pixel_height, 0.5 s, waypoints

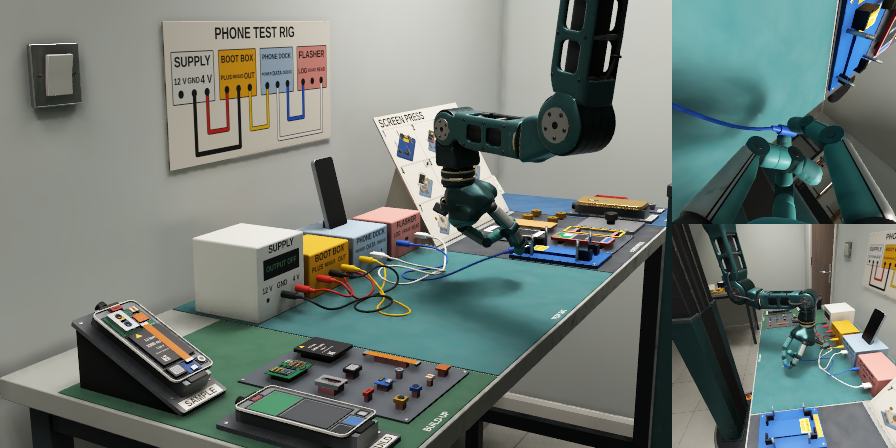R 310 391 1545, 67 74 6, 73 -68 6, 20, tips 0 29 106, 12 7 154, -11 6 154. Base. Camera 454, 0 22 98, 100 1 0

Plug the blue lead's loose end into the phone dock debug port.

R485232086497429506485t500501499i484491491m516491491
